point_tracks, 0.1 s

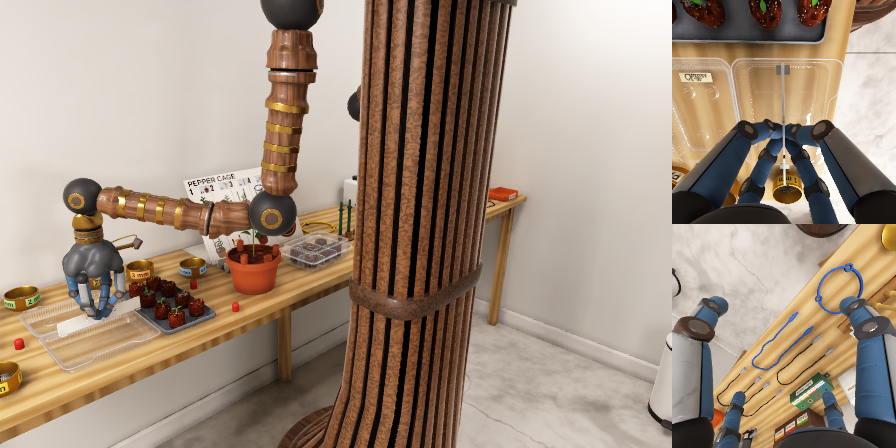R 448 -219 2027, -3 94 33, -68 -26 68, 195, tips 0 -110 179, 109 0 179, 0 109 179, -109 0 179. L -563 206 1203, -3 95 32, 100 2 3, 4, tips 0 12 178, 12 0 178, 1 -11 178, -12 0 178. Base. Camera 702, 3 -94 -33
0: (450.0, 138.6, 1.987)
1: (469.9, 173.8, 1.953)
2: (425.1, 163.5, 2.100)
3: (0.000, -0.110, 0.179)
4: (0.109, 0.000, 0.179)
5: (0.000, 0.109, 0.179)
6: (-0.109, 0.000, 0.179)
10: (92.1, 263.2, 1.164)
11: (103.6, 309.7, 1.203)
12: (93.5, 309.6, 1.202)
13: (0.000, 0.012, 0.178)
14: (0.012, 0.000, 0.178)
15: (0.001, -0.011, 0.178)
16: (-0.012, 0.000, 0.178)
base: (0.000, 0.000, 0.000)

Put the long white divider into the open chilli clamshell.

0: (450.0, 138.6, 1.987)
1: (469.9, 173.7, 1.953)
2: (425.1, 163.5, 2.100)
10: (89.7, 271.0, 1.162)
11: (100.2, 317.2, 1.202)
12: (91.7, 317.0, 1.201)
13: (0.000, 0.001, 0.171)
14: (-0.003, 0.003, 0.169)
15: (0.000, 0.005, 0.168)
16: (0.003, -0.002, 0.169)
